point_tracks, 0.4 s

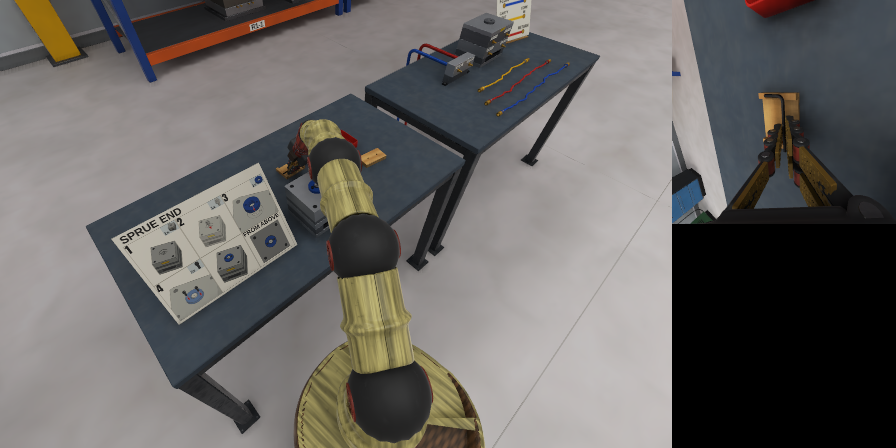R -176 -222 1290, -35 25 90, 60 80 1, 4. Camera 909, 0 -62 -79
0: (298.2, 153.5, 1.182)
1: (288.9, 164.5, 1.290)
2: (292.5, 169.4, 1.290)

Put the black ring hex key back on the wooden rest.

0: (298.2, 153.6, 1.182)
1: (287.8, 163.1, 1.290)
2: (293.7, 171.0, 1.291)
